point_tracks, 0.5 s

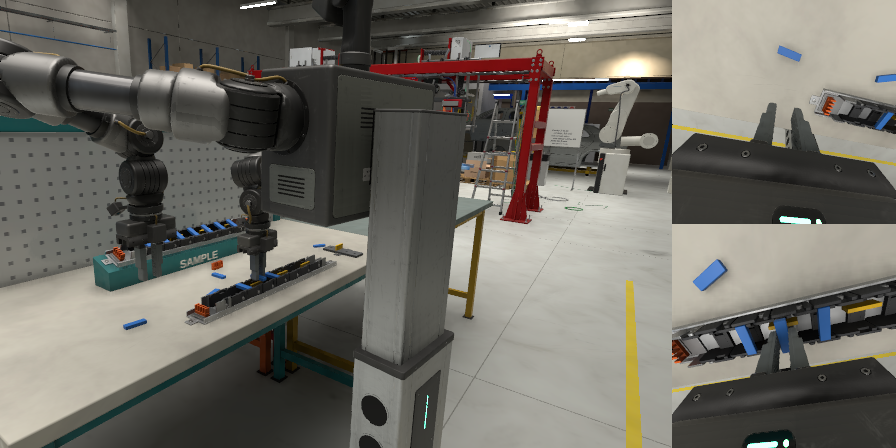R -216 140 1178, -3 97 23, 56 -18 81, 14. L -403 106 917, -4 97 23, 56 -17 81, 22. Base. Camera 476, 4 -97 -23
0: (256.7, 231.7, 1.150)
1: (253.0, 275.1, 1.164)
2: (261.5, 271.8, 1.192)
10: (145.5, 217.8, 0.889)
11: (157.8, 269.2, 0.934)
12: (140.0, 274.4, 0.900)
base: (0.000, 0.000, 0.000)

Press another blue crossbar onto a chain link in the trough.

0: (257.2, 232.7, 1.151)
1: (255.1, 275.3, 1.171)
2: (260.1, 273.4, 1.187)
10: (145.7, 217.7, 0.889)
11: (158.0, 269.1, 0.934)
12: (140.2, 274.2, 0.900)
